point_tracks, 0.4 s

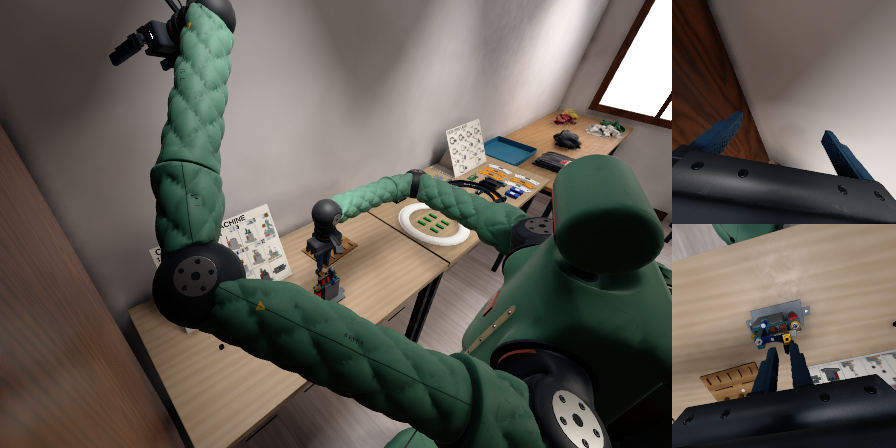R -44 133 1069, -8 79 61, -73 37 -57, 17. L -416 -351 691, -88 18 44, 36 -33 87, 110. Base. Camera 950, 6 -80 -60
0: (323.9, 235.5, 0.995)
1: (326.0, 260.4, 1.079)
2: (317.7, 265.3, 1.058)
10: (179.3, 36.2, 0.638)
11: (167.0, 63.7, 0.747)
12: (113.2, 57.2, 0.634)
base: (0.000, 0.000, 0.000)

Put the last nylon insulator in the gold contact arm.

0: (325.0, 215.0, 1.066)
1: (327.3, 240.3, 1.149)
2: (318.9, 243.9, 1.130)
10: (180.1, 35.9, 0.639)
11: (167.8, 63.5, 0.748)
12: (114.1, 56.9, 0.635)
